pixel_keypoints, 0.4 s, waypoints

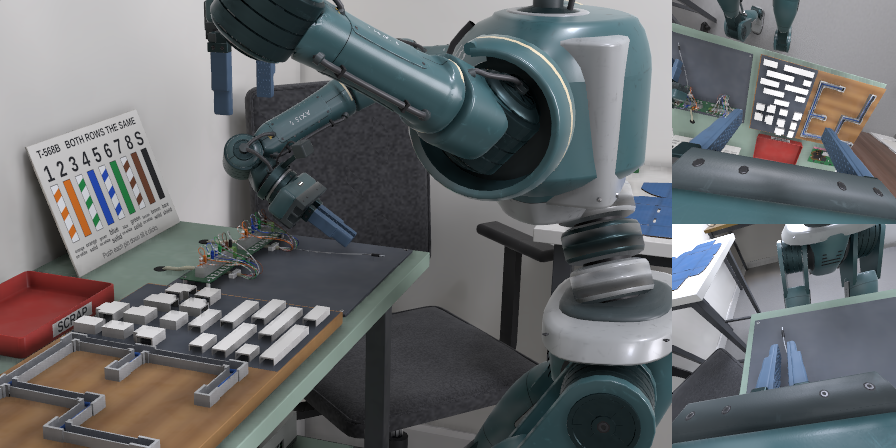R 15 19 1778, 79 61 -7, -29 28 -92, 11. L -110 -155 1353, 0 96 29, -34 27 -90, 110. Base. Camera 1376, 1 -96 -29

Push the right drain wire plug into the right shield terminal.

R469469499534527497529537496 L407158500 B500500500
